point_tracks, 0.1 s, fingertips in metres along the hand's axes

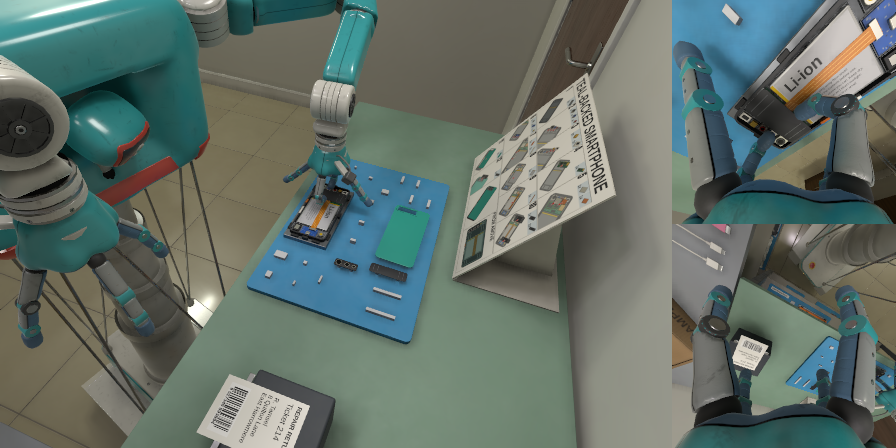R -252 70 431, -6 71 70, 59 -54 60, 126, tips 0 -73 123, 72 0 123, 0 72 123, -72 0 123. L -19 -63 857, -6 72 69, -34 64 -69, 33, tips 0 23 111, 93 0 112, 0 -23 111, -95 0 110. Camera 592, 6 -71 -70
0: (53.5, 206.4, 0.346)
1: (31.2, 336.4, 0.387)
2: (159.4, 248.7, 0.474)
3 thumb: (0.000, -0.073, 0.123)
4 index: (0.072, 0.000, 0.123)
5 middle: (0.000, 0.072, 0.123)
6 ring: (-0.072, 0.000, 0.123)
10: (329.1, 145.9, 0.774)
11: (321.5, 200.9, 0.839)
12: (330.4, 186.4, 0.876)
13 thumb: (0.000, 0.023, 0.111)
14 index: (0.093, 0.000, 0.112)
15 middle: (0.000, -0.023, 0.111)
16 ring: (-0.095, 0.000, 0.110)

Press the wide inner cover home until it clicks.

0: (53.4, 206.1, 0.346)
1: (31.1, 336.1, 0.387)
2: (159.3, 248.5, 0.474)
10: (330.4, 141.6, 0.769)
11: (320.1, 199.6, 0.822)
12: (329.0, 187.2, 0.863)
14 index: (0.096, 0.000, 0.109)
16 ring: (-0.097, 0.000, 0.108)
